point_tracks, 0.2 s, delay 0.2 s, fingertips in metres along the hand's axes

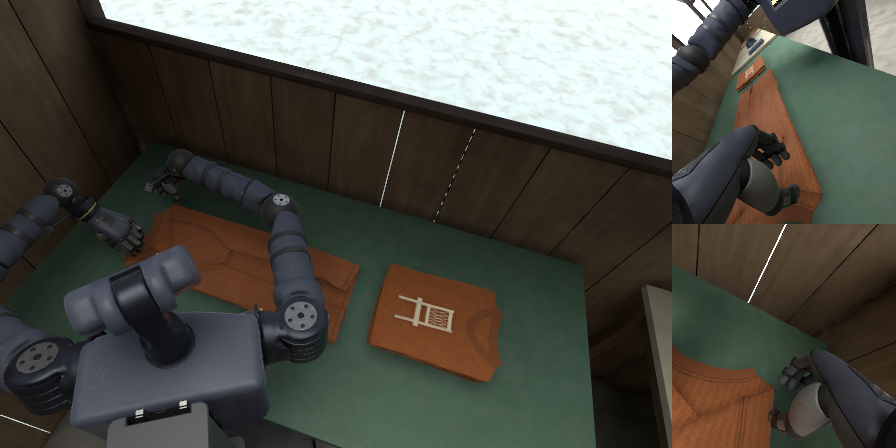R -519 -85 1252, -5 62 79, -81 -49 33, 35, tips 15 22 124, 21 72 125, 4 72 125, -13 73 122, -27 74 109. L -599 73 1134, -2 61 79, -96 -22 14, 35, tips 15 -22 124, 21 -72 125, 4 -72 125, -12 -73 122, -28 -75 109. Base. Camera 1078, 7 -60 -80
0: (158.6, 168.1, 1.157)
1: (175.9, 199.9, 1.243)
2: (164.0, 191.7, 1.261)
3 thumb: (0.015, 0.022, 0.124)
4 index: (0.021, 0.072, 0.125)
5 middle: (0.004, 0.072, 0.125)
6 ring: (-0.013, 0.073, 0.122)
7 little: (-0.027, 0.074, 0.109)
10: (106.2, 223.3, 1.039)
11: (115.8, 246.6, 1.138)
12: (133.0, 251.1, 1.131)
13 thumb: (0.015, -0.022, 0.124)
14 index: (0.021, -0.072, 0.125)
15 middle: (0.004, -0.072, 0.125)
16 ring: (-0.012, -0.073, 0.122)
17 little: (-0.028, -0.075, 0.109)
base: (0.000, 0.000, 0.000)

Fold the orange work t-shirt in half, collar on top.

0: (159.1, 175.6, 1.191)
1: (176.2, 206.0, 1.277)
2: (164.6, 197.9, 1.295)
3 thumb: (0.015, 0.021, 0.124)
10: (110.3, 229.4, 1.068)
11: (120.0, 251.7, 1.167)
12: (136.5, 256.4, 1.158)
14 index: (0.021, -0.071, 0.125)
15 middle: (0.004, -0.071, 0.125)
